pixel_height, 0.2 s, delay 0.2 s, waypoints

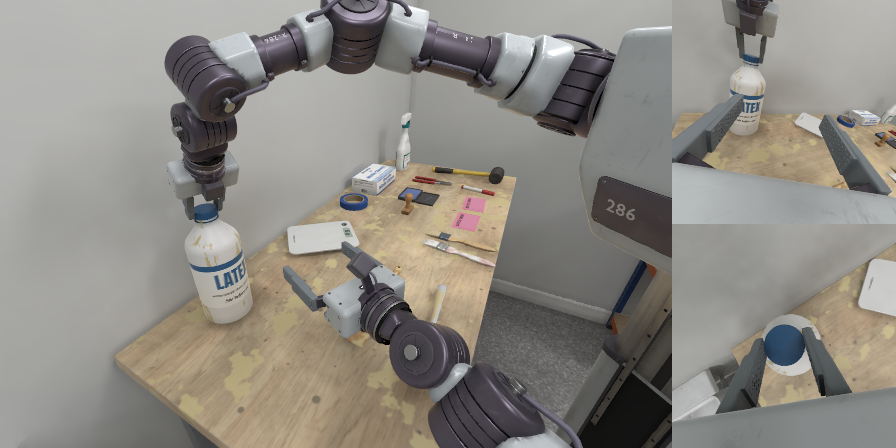R -277 283 574, -35 84 41, 76 0 65, 46. L -33 307 424, -59 0 81, 81 0 59, 104. Camera 548, -1 49 87, 100 2 0

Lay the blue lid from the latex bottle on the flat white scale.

R205213259500500501491 L321260242500500500500
